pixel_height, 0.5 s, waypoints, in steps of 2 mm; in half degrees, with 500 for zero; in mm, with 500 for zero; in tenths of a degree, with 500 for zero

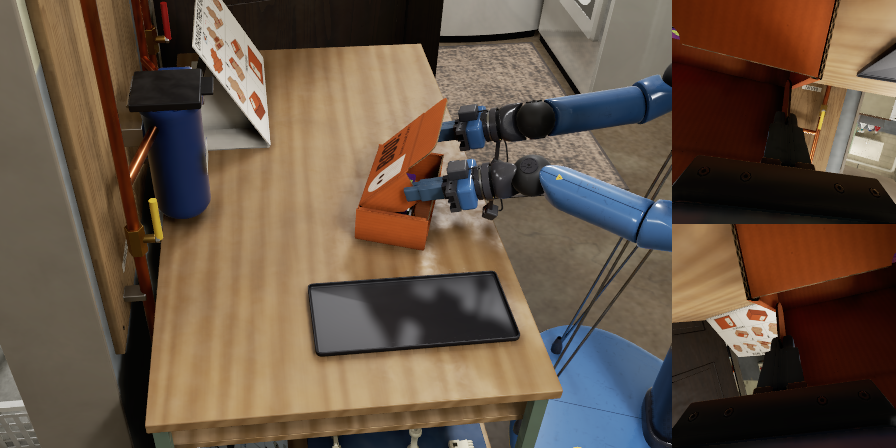R 200 910 1366, -91 32 24, -27 -3 -96, 2. L 155 911 1171, -93 32 19, -19 4 -98, 2. Base. Camera 1822, 1 65 76, 100 -1 0

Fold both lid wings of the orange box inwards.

R430144443506500526498 L416202443506500527498 B500500500
